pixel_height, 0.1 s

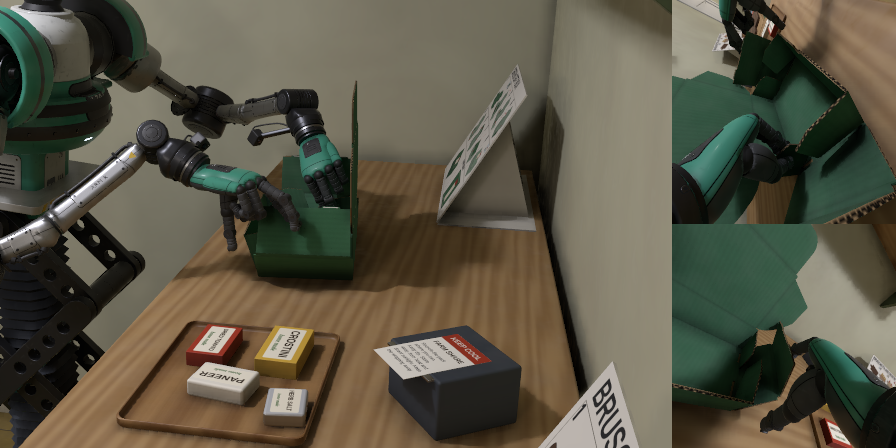R -105 444 1270, 40 90 -16, 86 -43 -27, 96, tips 15 -12 123, 23 103 125, 6 107 126, -10 40 66, -21 39 59. L 4 482 1525, 44 90 -1, 1 1 100, 0, tips 15 -39 124, 23 -52 126, 6 -49 125, -10 -43 56, -22 -42 51. Base. Camera 533, 1 32 95, 100 -2 0

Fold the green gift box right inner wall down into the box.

R265226091499500496500t500500500i500504499m500500500r500500500l500500500 L331212043501501502501t504469484i495522489m499506497r500500500l501501500 B500500500
